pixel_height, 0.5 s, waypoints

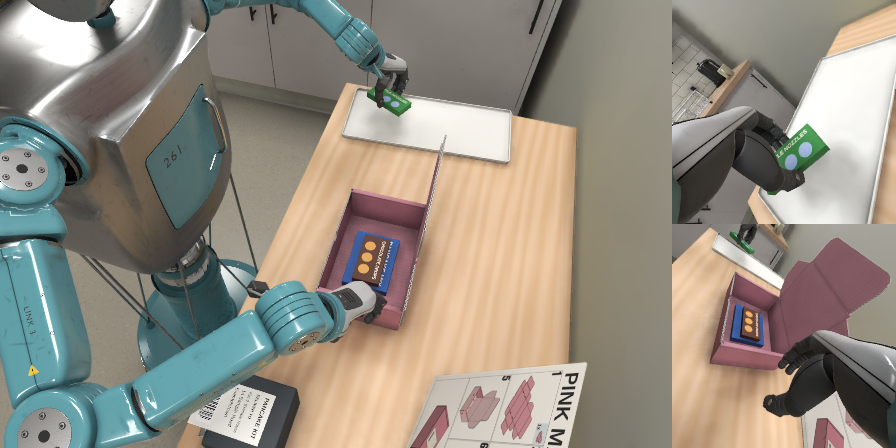R 20 729 327, 1 100 1, 78 -2 63, 45, tips 15 17 124, 21 76 125, 4 77 125. L 126 778 939, 0 100 2, -71 1 -70, 42, tips 15 -17 125, 21 -74 125, 4 -74 125. Base. Camera 848, 0 81 58, 100 0 0

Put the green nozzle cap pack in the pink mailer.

R349323120t500500500i500500500m500500500 L396117093500543500485t502489498i500507499m500504499
